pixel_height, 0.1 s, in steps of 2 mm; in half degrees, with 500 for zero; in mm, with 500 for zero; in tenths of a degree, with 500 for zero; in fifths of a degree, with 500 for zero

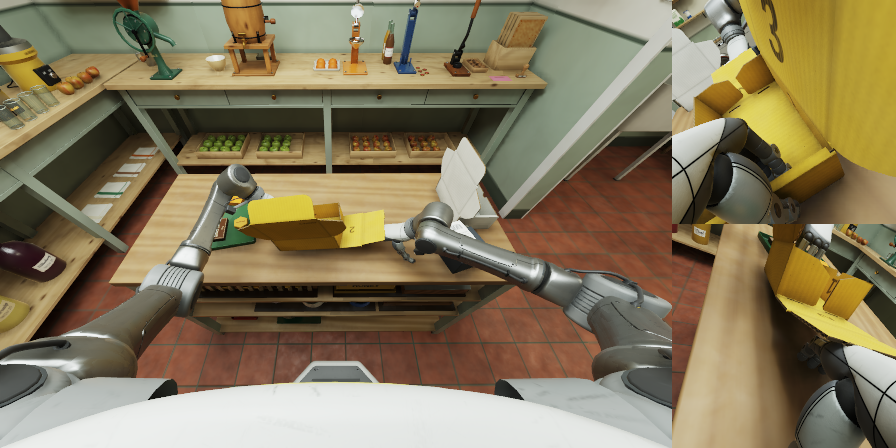R 166 670 387, 2 99 -13, -85 8 52, 104, tips 6 -39 115, 25 142 111, 6 143 112, -12 143 109. L -191 646 466, 1 100 -9, -99 2 11, 5, tips 17 -42 134, 26 -62 135, 6 -63 133, -11 -63 131. Base. Head 0 52. Camera 1475, 0 79 61, 100 0 0

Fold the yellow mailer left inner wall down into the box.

R383253402t500500499i500500500m500499500r500500500 L281230414500500502495t500499499i501499500m500499500r500499500 B500500500 E500499
